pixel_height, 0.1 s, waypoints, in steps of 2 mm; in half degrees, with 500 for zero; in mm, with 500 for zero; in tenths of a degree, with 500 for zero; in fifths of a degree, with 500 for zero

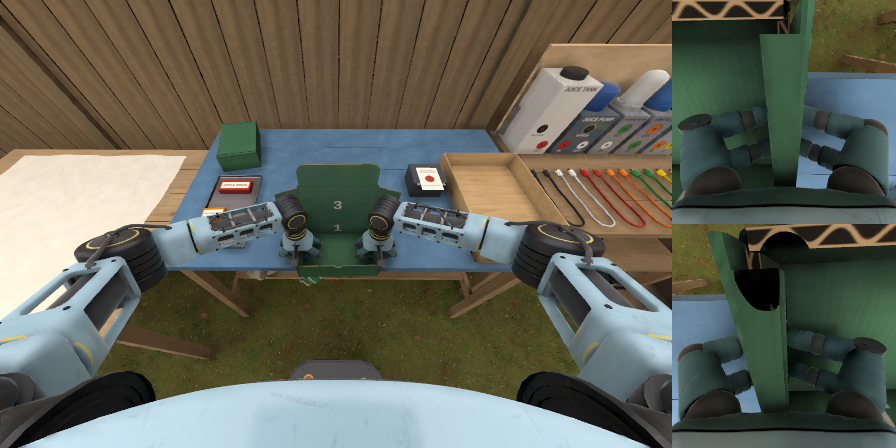R 120 647 339, 1 100 1, -100 1 2, 6, tips 19 -13 106, 19 9 104, -19 10 105, -19 -12 105. L -108 643 336, 0 100 0, -100 0 0, 7, tips 19 12 106, 19 -11 105, -19 -11 105, -19 13 105. Base. Head 0 54. Camera 1444, 0 81 58, 100 0 0

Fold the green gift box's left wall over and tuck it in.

R372254398500499501496t500502498i500498498m500497497r500503498 L302256395500500498499t500499500i500501499m500501499r500499499 B500501500 E505497
